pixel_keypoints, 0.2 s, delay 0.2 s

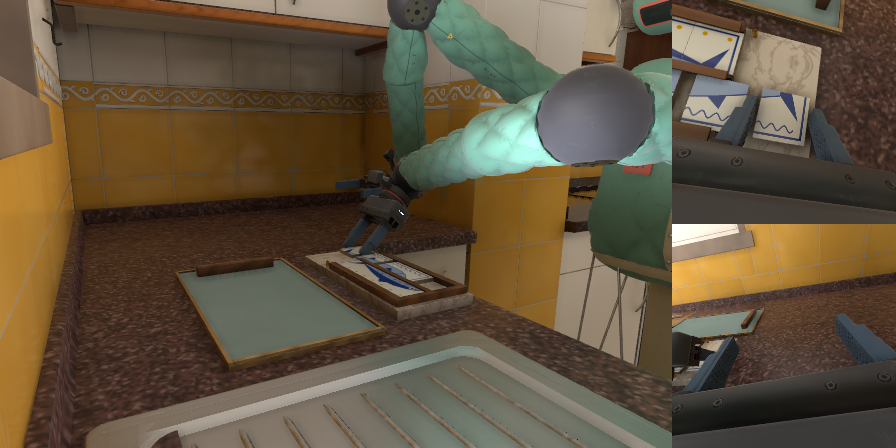R 42 -91 1193, -85 11 -51, -52 -24 82, 110. L 45 49 985, -61 78 -16, -46 -18 87, 60. Camera 1189, 0 -98 -20

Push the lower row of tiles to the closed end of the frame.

R551442500529453500502440500 L560471471519531468536543472
